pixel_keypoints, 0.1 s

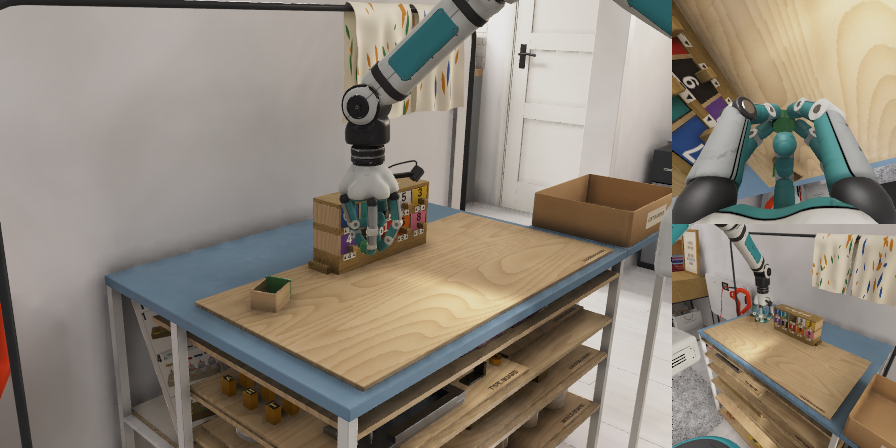R 61 34 1219, 3 95 31, -52 28 -81, 25, tips 0 -20 146, 19 -7 147, 12 16 148, 13 -17 93, -20 -7 147. Base. Camera 487, 1 -96 -30

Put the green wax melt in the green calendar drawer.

R499434477503526476498536482t500500501i501500500m498497498r499500500l504501500
